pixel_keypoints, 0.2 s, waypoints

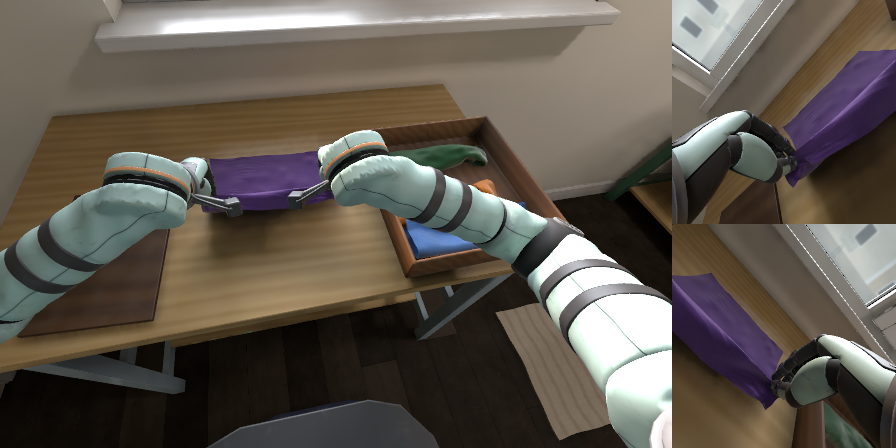R -15 -73 542, -7 42 90, -18 -90 40, 0, tips 13 37 102, 17 47 104, 3 48 104. L -217 -46 513, -8 42 90, 19 90 -40, 0, tips 13 -36 102, 17 -47 104, 3 -47 104. Base. Camera 493, 5 -54 -84

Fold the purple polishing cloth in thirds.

R497391501494466495492452497t501505498i500496499m500500499 L349412502375487494375472496t500495498i500505498m500499500 B500499500
